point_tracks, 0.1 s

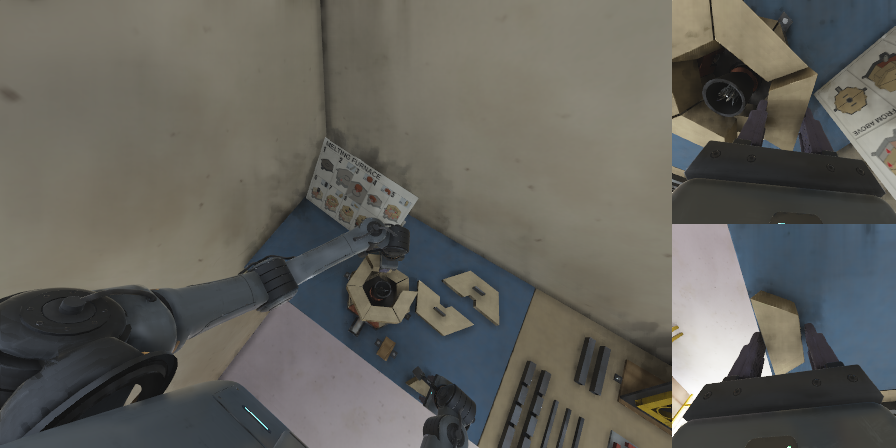R 297 534 820, 0 42 91, 55 -76 35, 57. L 165 132 885, 0 41 91, 9 -91 41, 45. Base. Camera 1018, 0 -41 -91
0: (441.7, 396.5, 0.711)
1: (422.4, 401.0, 0.807)
2: (432.4, 377.4, 0.833)
10: (389.1, 250.2, 0.776)
11: (382.7, 252.3, 0.898)
12: (382.4, 270.3, 0.872)
base: (0.000, 0.000, 0.000)

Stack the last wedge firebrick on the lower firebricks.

0: (441.5, 396.9, 0.712)
1: (423.8, 397.5, 0.812)
2: (430.7, 381.3, 0.831)
10: (388.1, 252.4, 0.789)
11: (382.0, 255.7, 0.909)
12: (381.7, 270.3, 0.887)
